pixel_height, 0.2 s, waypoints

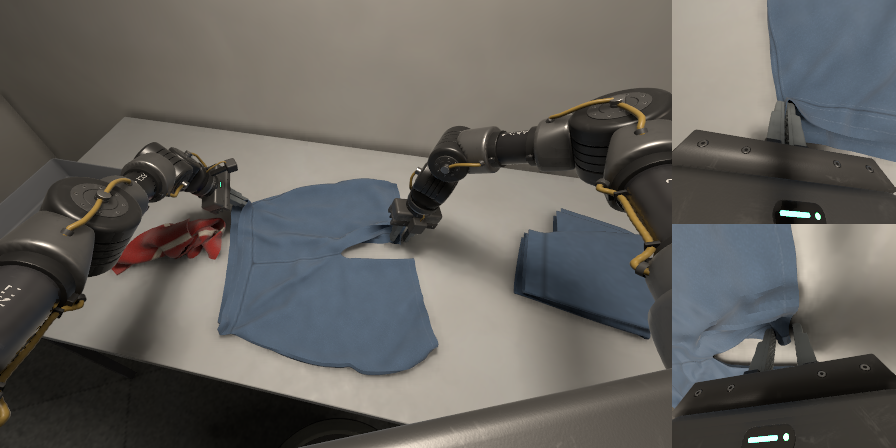R 164 671 484, -20 98 3, 98 20 5, 25. L -252 653 584, 45 84 30, 11 28 -95, 2. Base. Head -10 52. Camera 692, 0 79 61, 100 0 0

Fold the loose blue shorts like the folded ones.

R402233030500500499500 L242201039500500500499 B500500500
